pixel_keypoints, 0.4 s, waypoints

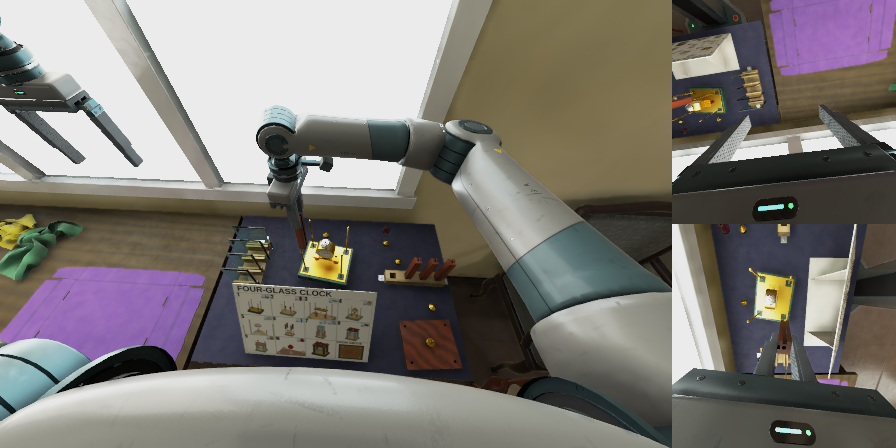R -103 -11 611, -1 58 81, -21 79 -57, 22. L -519 -148 508, 0 58 81, -100 -5 4, 128. Base. Camera 1635, 0 -58 -81

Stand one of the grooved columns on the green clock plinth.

R450444503459487492457495513 L216321500239399500302403500 B500500500
